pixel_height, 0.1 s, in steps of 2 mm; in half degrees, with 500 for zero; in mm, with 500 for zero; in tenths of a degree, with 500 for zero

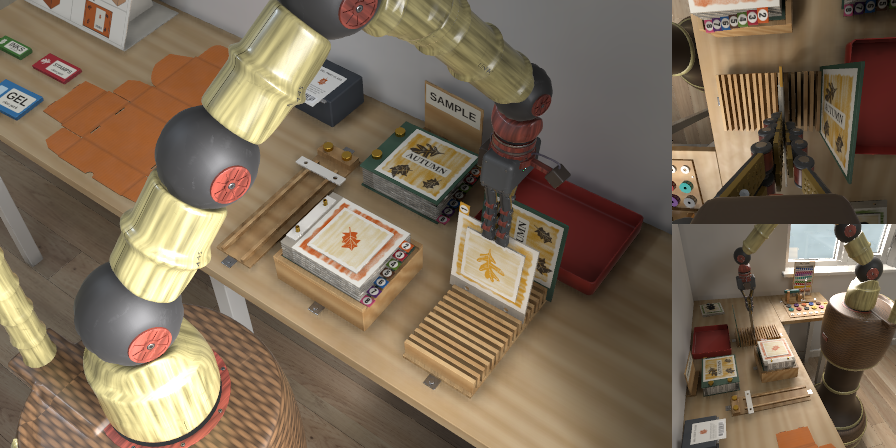R 182 1080 925, -6 100 -7, 62 9 78, 1. Base. Camera 2075, -6 75 66, 100 8 0

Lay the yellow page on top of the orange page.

R496209519507501508499 B500500500
